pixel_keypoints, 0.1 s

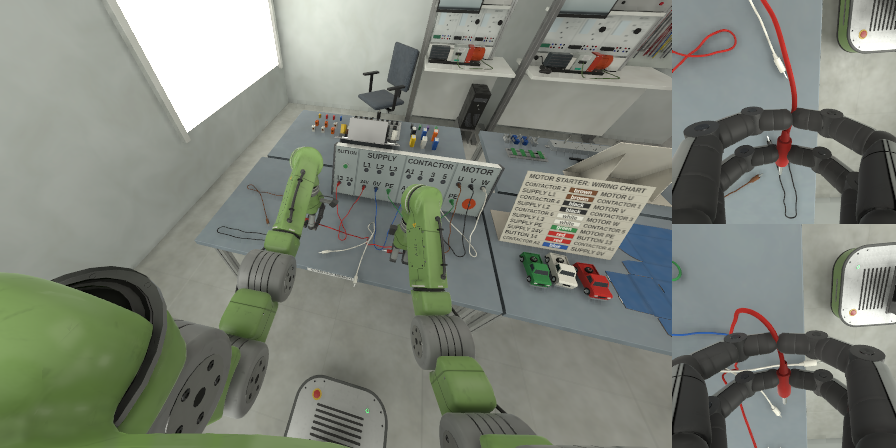R 207 103 745, -1 63 78, -30 74 -60, 0, tips 19 -12 129, 18 2 129, -18 11 132, -18 -12 133. L -80 -5 793, 0 63 77, -34 73 -60, 0, tips 19 12 131, 18 -1 128, -18 -11 133, -18 10 133. Base. Head 14 50. Camera 1653, 0 -64 -77

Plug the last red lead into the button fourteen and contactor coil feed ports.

R585508462576540464573546466t500508496i500489493m500480489r500521487 L473457473473497477478492475t500491494i500511493m500522487r500479488 B500500500
